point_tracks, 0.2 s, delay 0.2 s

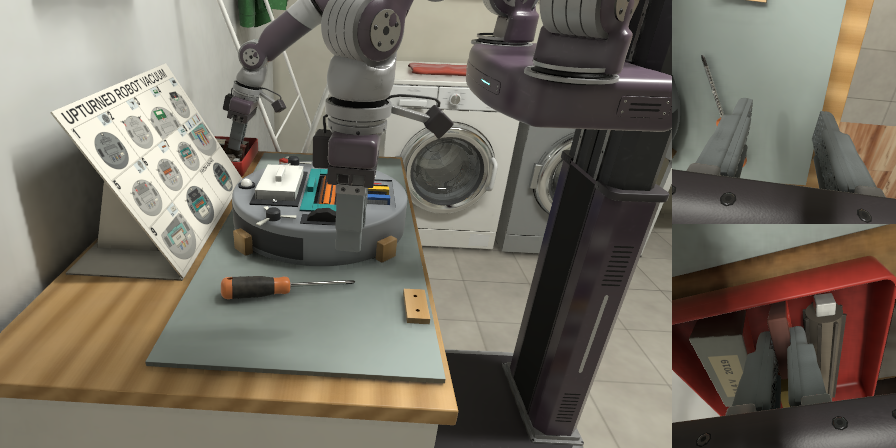R -254 -205 1208, -29 84 46, -8 45 -89, 13. L 18 5 570, -4 89 46, -14 45 -88, 52. Base. Camera 436, 3 -89 -46
0: (244.6, 96.7, 1.153)
1: (236.5, 140.3, 1.222)
2: (233.0, 144.2, 1.193)
10: (355.9, 128.8, 0.515)
11: (347.0, 241.5, 0.539)
12: (353.5, 214.0, 0.602)
base: (0.000, 0.000, 0.000)

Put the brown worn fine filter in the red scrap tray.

0: (244.6, 97.2, 1.154)
1: (237.2, 140.1, 1.228)
2: (232.4, 145.4, 1.188)
10: (356.0, 128.8, 0.515)
11: (346.9, 241.5, 0.539)
12: (353.4, 214.0, 0.602)
